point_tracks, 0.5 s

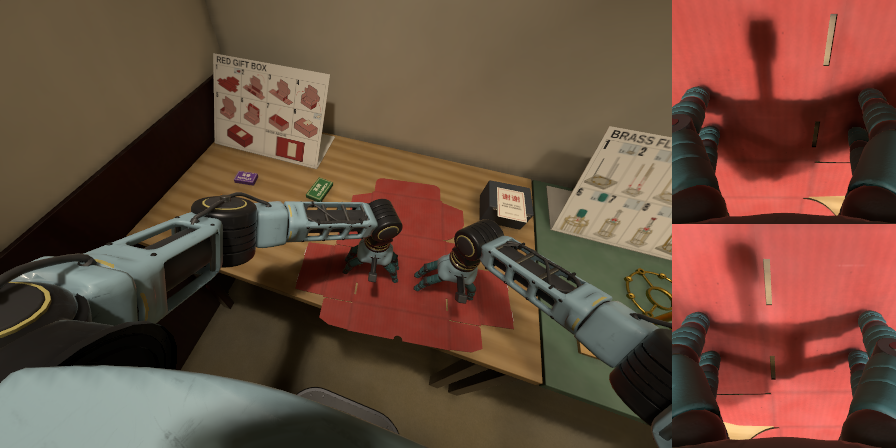R 279 159 739, 0 58 81, -98 -15 11, 112, tips 19 -66 131, 19 66 131, -19 66 131, -19 -66 131. L 95 120 767, 0 58 82, -98 -16 11, 112, tips 19 66 131, 19 -66 131, -19 -66 131, -19 66 131. Base. Head 20 54. Camera 1472, 0 -58 -81
0: (459.3, 262.7, 0.641)
1: (468.9, 288.8, 0.732)
2: (417.0, 279.8, 0.746)
3: (0.019, -0.066, 0.131)
4: (0.019, 0.066, 0.131)
5: (-0.019, 0.066, 0.131)
6: (-0.019, -0.066, 0.131)
10: (375.4, 244.5, 0.669)
11: (346.0, 263.3, 0.774)
12: (394.7, 271.8, 0.759)
13: (0.019, 0.066, 0.131)
14: (0.019, -0.066, 0.131)
15: (-0.019, -0.066, 0.131)
16: (-0.019, 0.066, 0.131)
base: (0.000, 0.000, 0.000)
head: (0.349, 0.949)

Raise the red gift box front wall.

0: (457.9, 264.0, 0.646)
1: (467.6, 289.8, 0.737)
2: (416.1, 280.9, 0.751)
10: (374.8, 246.5, 0.675)
11: (345.7, 264.9, 0.780)
12: (394.0, 273.3, 0.765)
